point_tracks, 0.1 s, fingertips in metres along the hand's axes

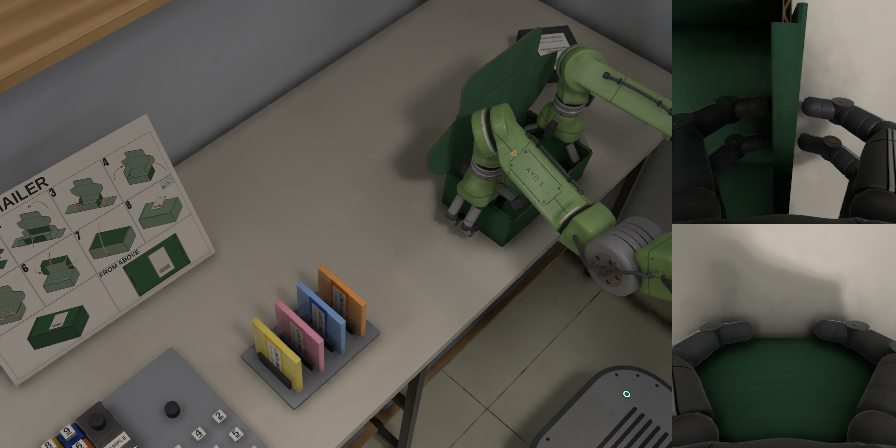R 451 -138 1655, -2 61 79, 70 58 -43, 48, tips 19 -32 131, 18 32 131, -18 33 131, -18 -32 131. L 272 -10 1535, 0 60 80, -72 56 -42, 26, tips 18 21 131, 18 -21 130, -18 -21 130, -18 21 130. Base. Camera 1237, 0 -60 -80
0: (562.7, 117.4, 1.559)
1: (535.6, 149.3, 1.669)
2: (561.7, 166.7, 1.640)
3 thumb: (0.019, -0.032, 0.131)
4 index: (0.018, 0.032, 0.131)
5 middle: (-0.018, 0.033, 0.131)
6 ring: (-0.018, -0.032, 0.131)
10: (483.0, 178.6, 1.439)
11: (466.1, 224.7, 1.526)
12: (481.4, 211.6, 1.545)
13 thumb: (0.018, 0.021, 0.131)
14 index: (0.018, -0.021, 0.130)
15 middle: (-0.018, -0.021, 0.130)
16 ring: (-0.018, 0.021, 0.130)
base: (0.000, 0.000, 0.000)

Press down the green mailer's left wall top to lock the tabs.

0: (561.4, 123.1, 1.569)
1: (535.3, 154.4, 1.679)
2: (561.4, 171.7, 1.649)
4 index: (0.018, 0.033, 0.131)
5 middle: (-0.018, 0.036, 0.136)
6 ring: (-0.018, -0.040, 0.136)
10: (485.3, 166.6, 1.415)
11: (468.1, 214.2, 1.501)
12: (483.5, 201.2, 1.520)
13 thumb: (0.018, 0.022, 0.130)
